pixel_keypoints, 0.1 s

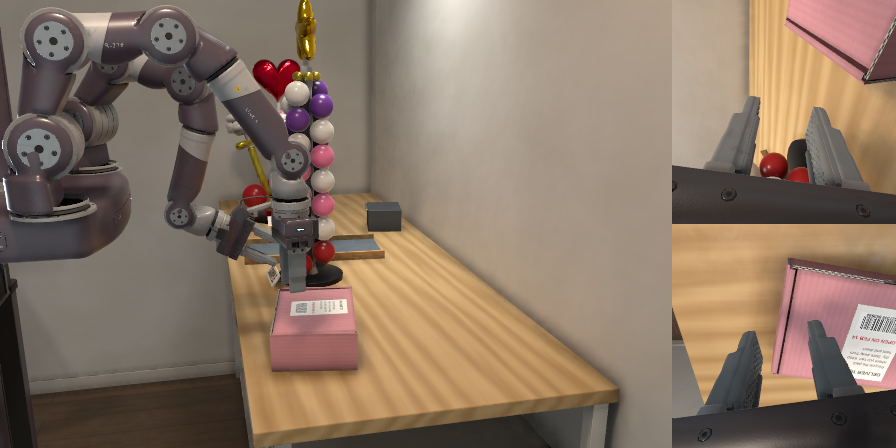R -77 103 1174, 1 97 25, -36 -23 91, 40. L -133 60 1443, 87 39 29, -46 86 22, 40. Base. Camera 572, -1 -97 -25

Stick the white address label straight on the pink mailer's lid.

done
